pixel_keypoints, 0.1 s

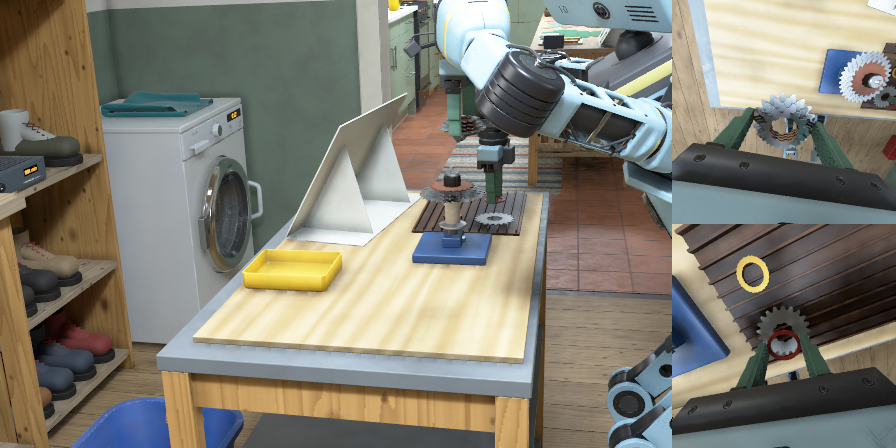R 358 -65 1975, 7 95 30, 41 -30 86, 44. L 221 -176 1533, 6 95 31, 39 -31 87, 80. Base. Camera 640, -5 -95 -30

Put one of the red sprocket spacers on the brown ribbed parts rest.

R655388503654470505659460500 L623246500630341497617357503 B500500500
